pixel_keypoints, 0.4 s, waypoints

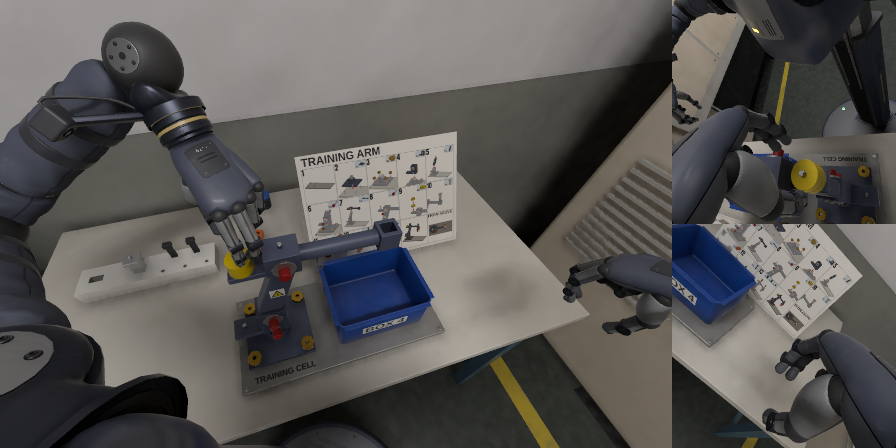R 390 129 429, 0 66 75, -43 -68 60, 41, tips 15 18 124, 23 75 125, 6 75 126, -10 40 66, -21 39 60. L -146 23 389, -3 69 72, -72 -52 46, 54, tips 15 -12 124, 24 -81 126, 7 -81 125, -10 -41 65, -21 -39 59. Base. Head 19 48. Camera 649, 0 -66 -75

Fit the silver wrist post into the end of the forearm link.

R821560500772650503736603497t501500500m500500500r500500501l500500500 L353428466370517467399556479t500497500i500501500m500501500r500501500l500500500 B500500500 E500500
